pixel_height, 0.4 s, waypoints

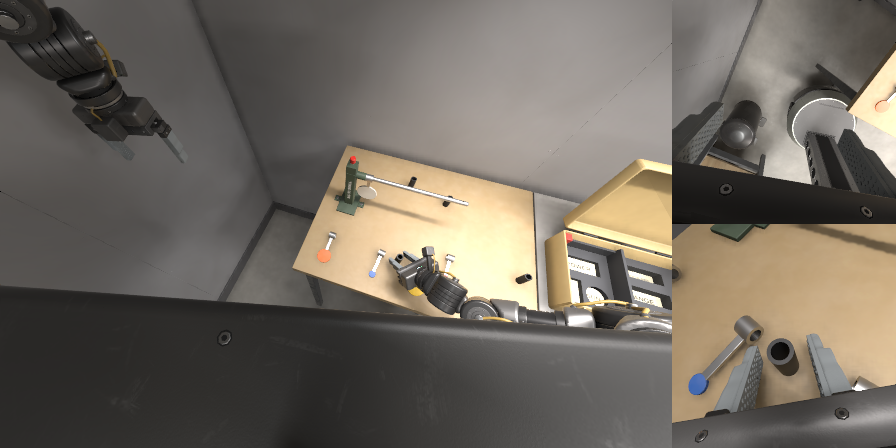R 204 746 277, -33 64 69, 90 0 43, 44. L -387 388 377, 0 100 0, 100 0 -7, 110. Camera 777, 0 88 48, 100 0 0

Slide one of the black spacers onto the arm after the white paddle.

R398257031500500500460 L154154389500500500500
